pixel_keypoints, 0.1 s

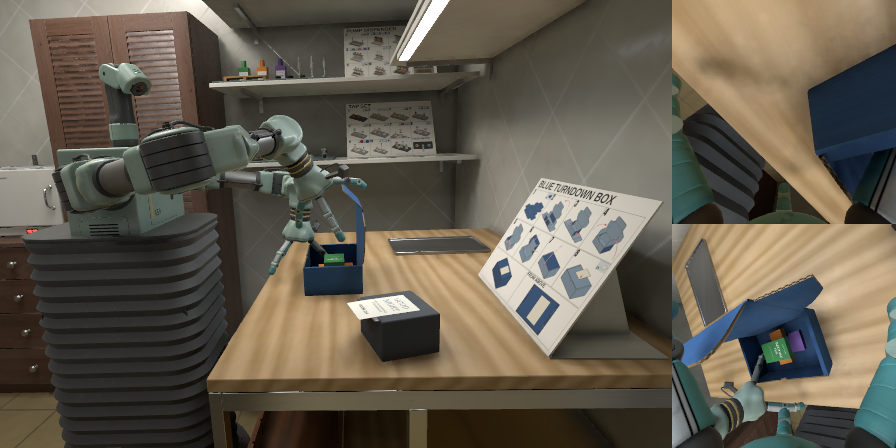R 2 -11 945, 50 73 47, -66 67 -33, 142, tips 0 -108 127, 94 54 130, -94 55 129. L -121 132 1177, -11 97 20, 99 11 -2, 142, tips 0 109 127, 94 -55 130, -93 -54 130. Base. Camera 1218, -4 -98 -20

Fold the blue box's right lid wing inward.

R475431427524468432473531419t500500500i501501499m499501499 L464511501484576502431560501t500498501i501500499m498499498 B500500500
